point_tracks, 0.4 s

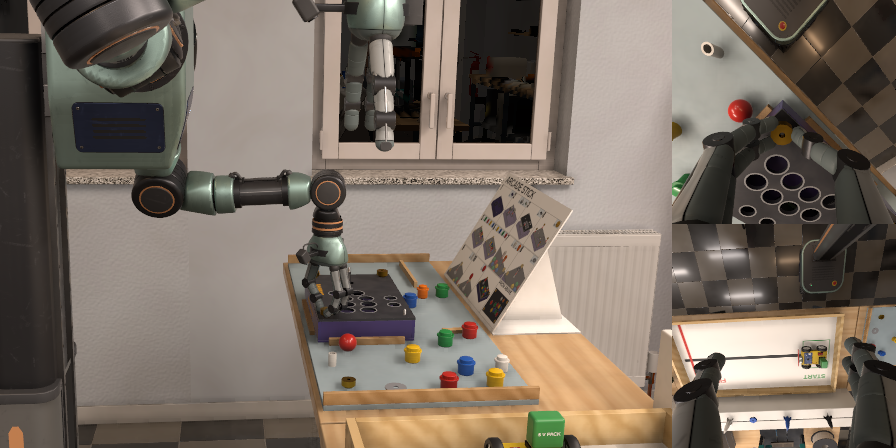R 37 -101 924, -3 97 23, -12 -23 96, 126, tips 0 -75 146, 12 74 147, -12 74 147. L -20 162 1767, -2 97 23, -75 -17 64, 14, tips 0 16 144, 12 -14 146, -12 -15 146. Base. Camera 649, 2 -97 -23
0: (375.6, 3.8, 0.896)
1: (383.5, 134.1, 0.854)
2: (360.8, 115.7, 0.995)
3: (0.000, -0.075, 0.146)
4: (0.012, 0.074, 0.147)
5: (-0.012, 0.074, 0.147)
10: (326.0, 246.5, 1.740)
11: (318.5, 303.8, 1.778)
12: (331.2, 307.7, 1.757)
13: (0.000, 0.016, 0.144)
14: (0.012, -0.014, 0.146)
15: (-0.012, -0.015, 0.146)
base: (0.000, 0.000, 0.000)

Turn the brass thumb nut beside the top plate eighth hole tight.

0: (375.8, 3.7, 0.896)
1: (383.7, 134.0, 0.854)
2: (360.9, 115.7, 0.995)
10: (327.7, 246.3, 1.741)
11: (327.1, 303.9, 1.778)
12: (325.8, 307.1, 1.759)
13: (0.000, -0.001, 0.136)
14: (0.012, -0.001, 0.141)
15: (-0.012, -0.001, 0.140)
